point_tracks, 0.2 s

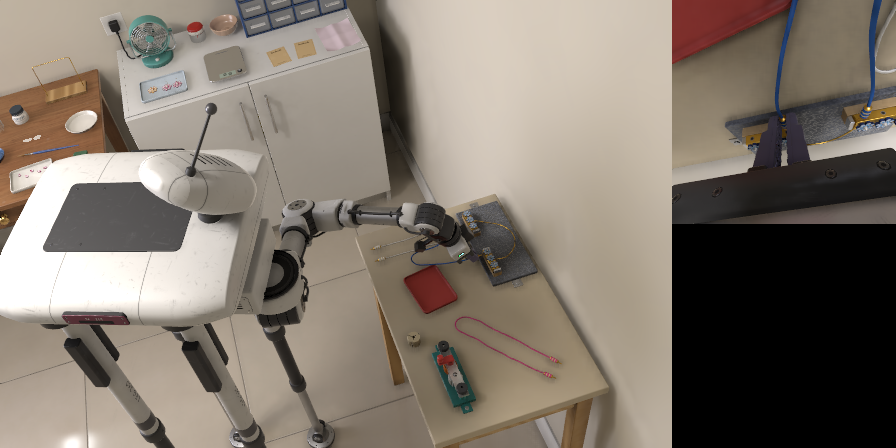R 359 82 1974, 58 43 69, -26 -70 66, 8. Base. Camera 1623, -16 -65 -75
0: (449.4, 235.1, 1.891)
1: (473.3, 258.1, 1.964)
2: (469.3, 250.4, 1.983)
base: (0.000, 0.000, 0.000)

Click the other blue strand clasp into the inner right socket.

0: (451.1, 234.7, 1.891)
1: (474.4, 256.6, 1.967)
2: (471.5, 251.1, 1.980)
